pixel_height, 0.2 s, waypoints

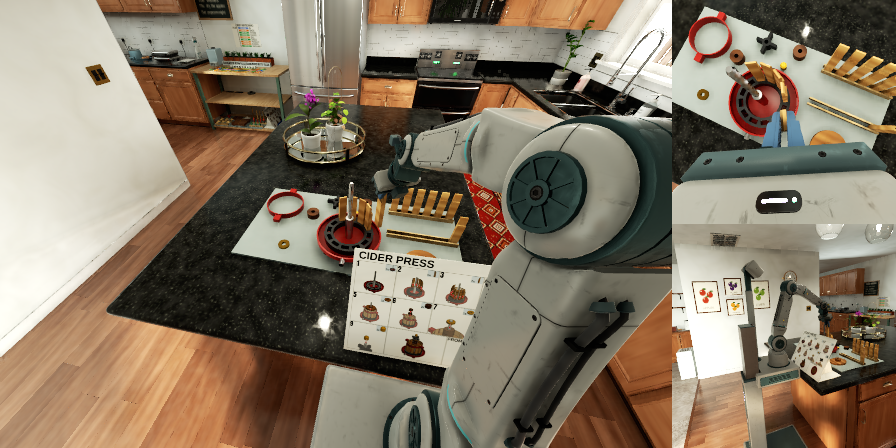R 143 426 569, -13 86 50, 96 -1 28, 8. Base. Head 11 44. Camera 714, 0 69 72, 100 0 0

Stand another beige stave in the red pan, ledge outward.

R367192290500524501492 B501500500 E498499
